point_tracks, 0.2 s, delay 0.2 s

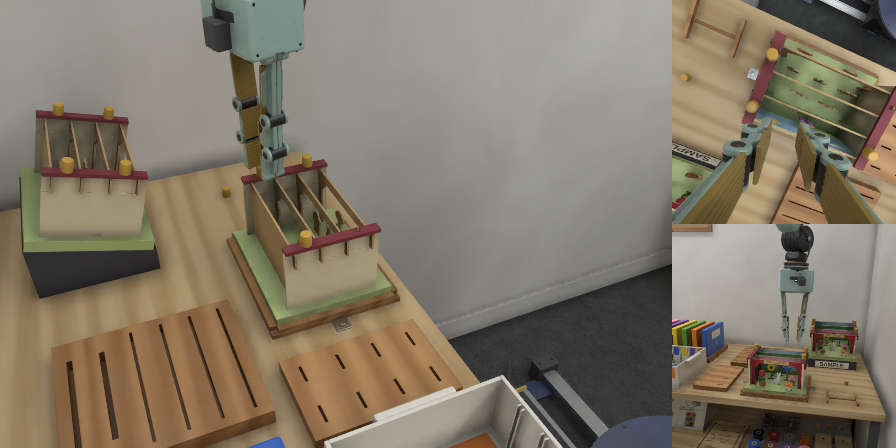R -104 -97 880, 0 81 58, 62 45 -64, 32. Base. Camera 639, 1 -81 -59
0: (255.7, 75.3, 0.810)
1: (252.5, 148.3, 0.897)
2: (272.5, 162.4, 0.863)
base: (0.000, 0.000, 0.000)

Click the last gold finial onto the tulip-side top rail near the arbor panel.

0: (231.5, 55.8, 0.888)
1: (229.9, 124.1, 0.975)
2: (247.4, 136.7, 0.942)
